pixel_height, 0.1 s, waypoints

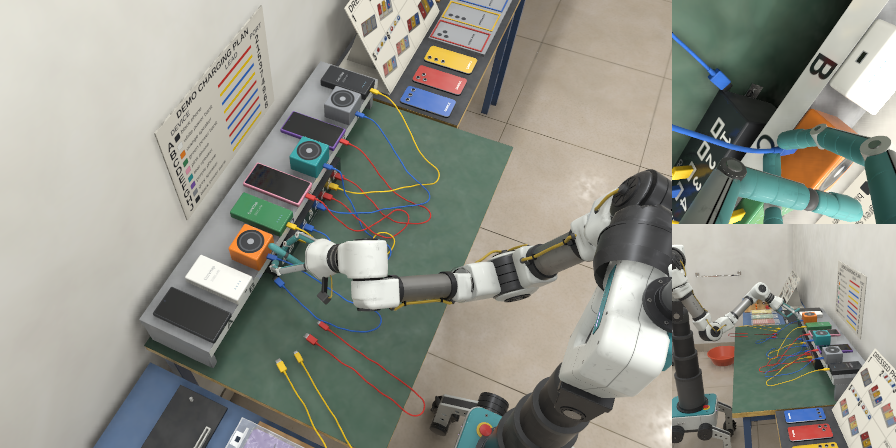R -152 1258 736, -68 64 36, -61 -77 21, 36, tips 0 53 154, 5 -3 196, -12 -5 197. Base. Camera 1385, -1 83 55, 100 1 0

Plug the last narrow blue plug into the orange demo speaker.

R273259129500500500484t500500500i494506500m505507501 B500500500
